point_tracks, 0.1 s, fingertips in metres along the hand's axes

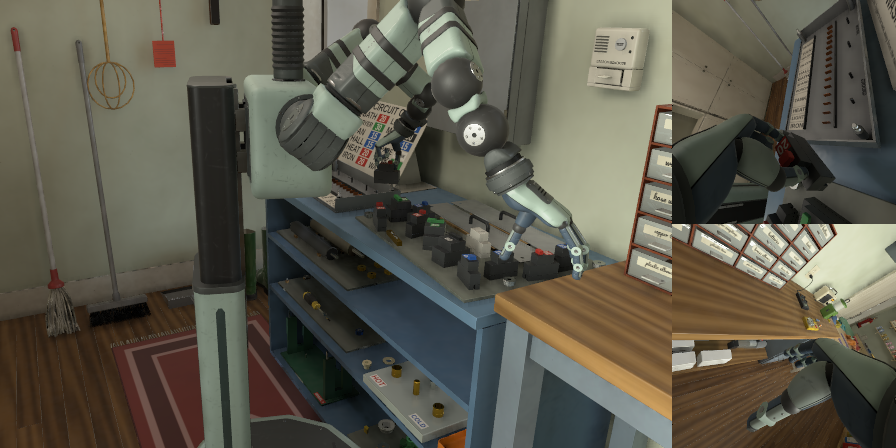R 288 51 817, -1 94 33, 88 17 -44, 81, tips 13 -10 103, 18 89 104, 3 90 105, -11 90 102. L 153 -174 1752, 3 95 32, 95 7 -30, 24, tips 14 -14 104, 13 -64 105, 5 -38 53, -9 -37 47. Base. Camera 566, 1 -94 -33
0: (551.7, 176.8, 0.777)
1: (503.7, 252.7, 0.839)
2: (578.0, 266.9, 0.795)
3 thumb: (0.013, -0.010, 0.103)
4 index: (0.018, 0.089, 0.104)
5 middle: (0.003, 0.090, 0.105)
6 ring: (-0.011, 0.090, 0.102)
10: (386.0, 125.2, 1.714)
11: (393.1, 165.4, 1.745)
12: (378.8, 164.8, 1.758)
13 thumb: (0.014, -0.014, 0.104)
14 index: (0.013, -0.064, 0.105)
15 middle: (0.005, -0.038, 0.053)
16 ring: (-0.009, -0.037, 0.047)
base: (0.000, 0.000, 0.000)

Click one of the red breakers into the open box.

0: (551.5, 176.5, 0.777)
1: (503.6, 252.4, 0.839)
2: (577.9, 266.6, 0.795)
10: (370.3, 123.1, 1.758)
11: (376.0, 161.7, 1.798)
12: (366.6, 162.1, 1.798)
13 thumb: (0.018, -0.055, 0.087)
14 index: (0.019, -0.024, 0.087)
15 middle: (0.005, -0.038, 0.052)
